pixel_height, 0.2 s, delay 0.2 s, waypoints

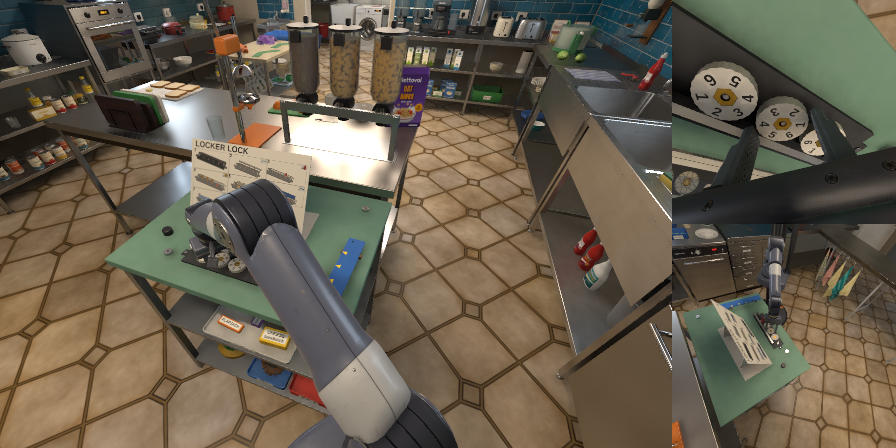R -351 658 582, -17 95 26, -84 0 -55, 56. Base. Camera 693, 0 67 74, 100 0 0

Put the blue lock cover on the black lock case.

R218254045499500499500 B500500500
